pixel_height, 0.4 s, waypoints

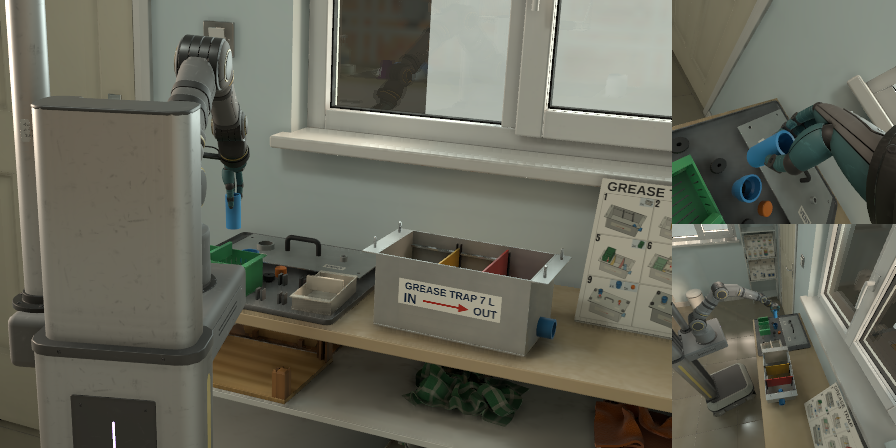R -212 528 1986, 0 100 1, 6 -1 100, 27, tips 13 18 104, 17 59 105, 3 58 105. Base. Camera 692, 1 28 96, 100 -3 0

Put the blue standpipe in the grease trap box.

R291194200500528500485t501510498i500494499m500497499
